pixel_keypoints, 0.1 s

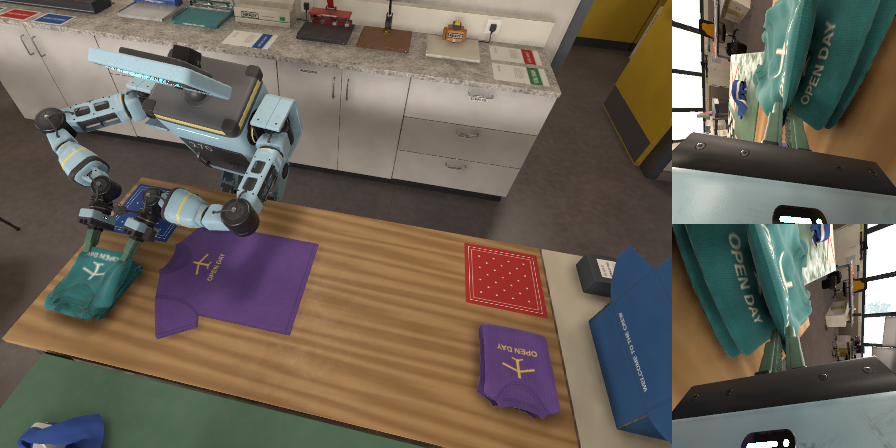R -798 80 1205, -12 97 -22, -11 -24 -97, 6. L -667 108 1186, -39 90 -17, 10 23 97, 6. Base. Camera 1865, 4 -67 -74

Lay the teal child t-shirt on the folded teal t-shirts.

R268484514260537509257536517 L313500515296551509293549517 B500500500
